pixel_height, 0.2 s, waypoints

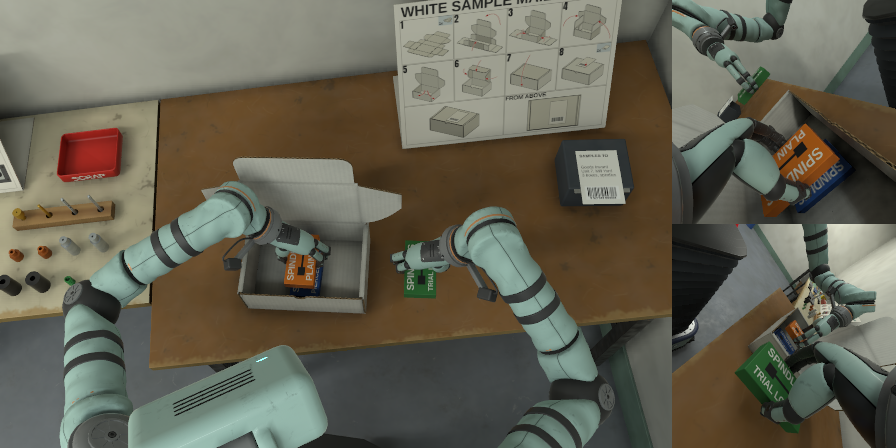R 54 1065 419, 1 99 17, -100 0 8, 49, tips 12 12 104, 18 73 105, 4 74 105. L -160 1109 459, -1 100 0, -100 -1 8, 49, tips 13 -6 105, 18 -67 105, 3 -68 105. Base. Camera 1189, -8 90 43, 100 9 0

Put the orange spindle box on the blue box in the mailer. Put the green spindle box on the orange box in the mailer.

R421267125500500500485t501522495i499486499m500492499 L305266048500500499485t501478498i499515498m500507499 B500500500
